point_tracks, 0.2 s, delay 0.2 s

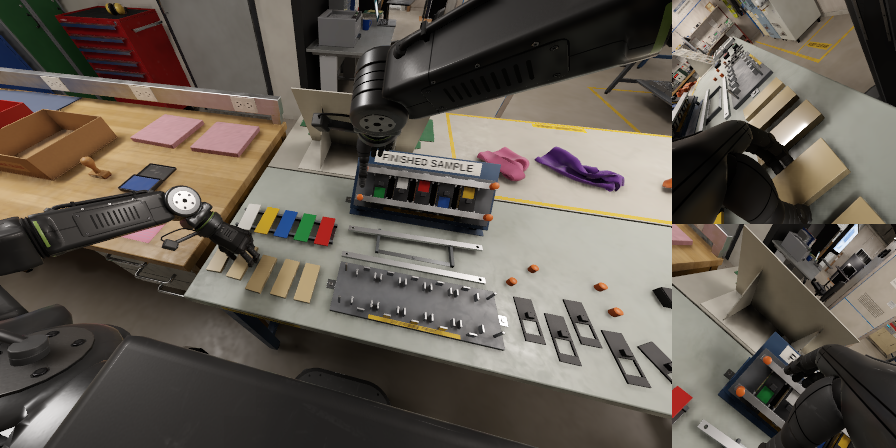R 62 -118 460, 0 62 79, 22 -77 60, 81, tips 13 -10 103, 18 89 104, 3 90 105, -11 90 102, -24 88 86. L -247 95 602, -1 62 79, -97 -21 16, 37, tips 13 -12 105, 20 -62 106, 5 -62 105, -8 -34 55, -18 -33 51. Base. Camera 1426, 0 -62 -79
0: (373.1, 104.4, 0.366)
1: (361.5, 181.4, 0.430)
2: (368.6, 150.9, 0.490)
3: (0.013, -0.010, 0.103)
4: (0.018, 0.089, 0.104)
5: (0.003, 0.090, 0.105)
6: (-0.011, 0.090, 0.102)
7: (-0.024, 0.088, 0.086)
10: (225.3, 232.2, 0.508)
11: (232.6, 256.2, 0.607)
12: (252.0, 261.2, 0.598)
13: (0.013, -0.012, 0.105)
14: (0.020, -0.062, 0.106)
15: (0.005, -0.062, 0.105)
16: (-0.008, -0.034, 0.055)
17: (-0.018, -0.033, 0.051)
base: (0.000, 0.000, 0.000)

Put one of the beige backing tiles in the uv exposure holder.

10: (224.6, 230.5, 0.503)
11: (234.9, 255.7, 0.601)
12: (248.7, 259.3, 0.594)
13: (0.014, -0.028, 0.102)
14: (0.019, -0.055, 0.104)
15: (0.005, -0.056, 0.103)
16: (-0.008, -0.034, 0.052)
17: (-0.017, -0.033, 0.048)
